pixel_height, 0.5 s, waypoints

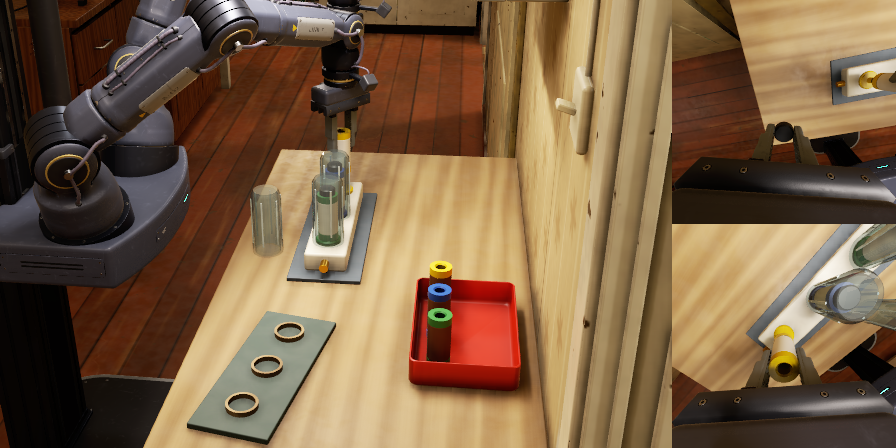R 1 691 1692, 0 100 0, -75 0 -66, 34. L 9 627 1916, -1 100 0, -39 0 -92, 26. Base. Camera 839, -1 46 89, 100 1 0

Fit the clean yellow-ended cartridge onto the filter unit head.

R340143145500500500466 L343073212500500500474 B500500500
